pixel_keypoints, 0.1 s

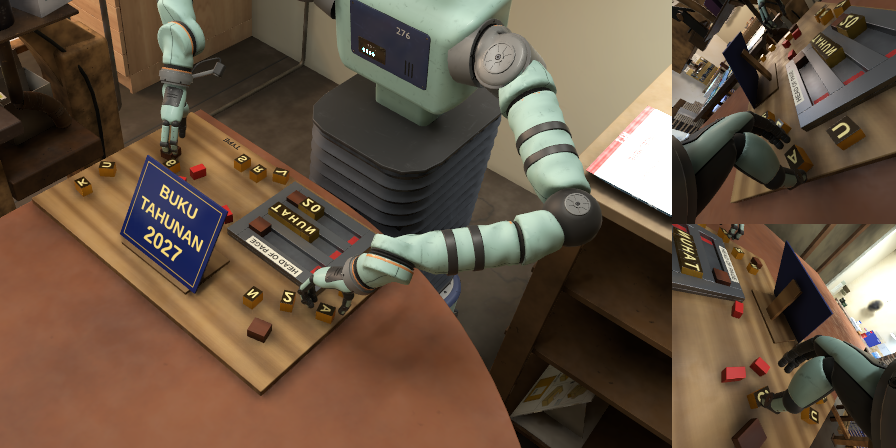R -323 -168 1442, -9 70 71, -18 69 -70, 42, tips 13 12 105, 17 67 106, 4 67 105. L -15 141 1242, -9 70 71, 94 30 -18, 41, tips 13 -12 105, 18 -66 105, 4 -67 105. Base. Camera 1771, 9 -70 -71

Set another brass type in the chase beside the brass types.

R337303500347361502336392499t500500500i500500500m500500500 L495556505503630506475616505t500495500i500504500m500504500 B500500500
